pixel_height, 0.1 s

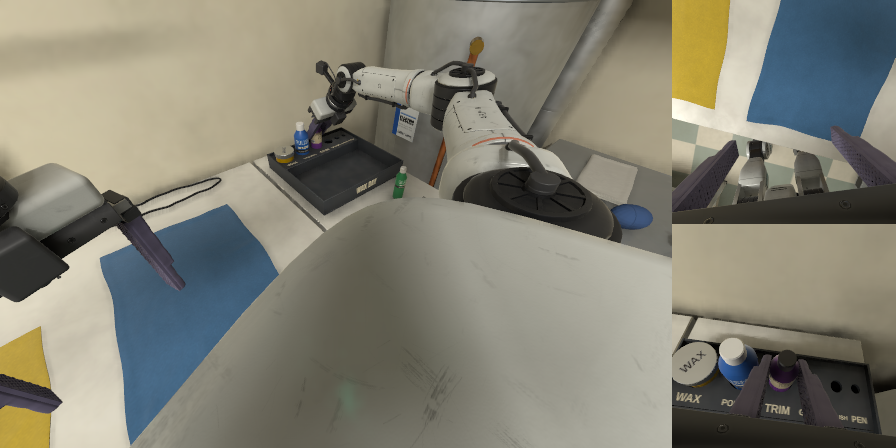R -66 389 806, -41 76 50, 78 0 63, 35. L -235 275 113, 0 100 0, 46 0 89, 128. Base. Head -63 45. Camera 476, 0 71 70, 100 0 0

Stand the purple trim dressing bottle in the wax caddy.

R315134079500500500465 L116329201 B500500500
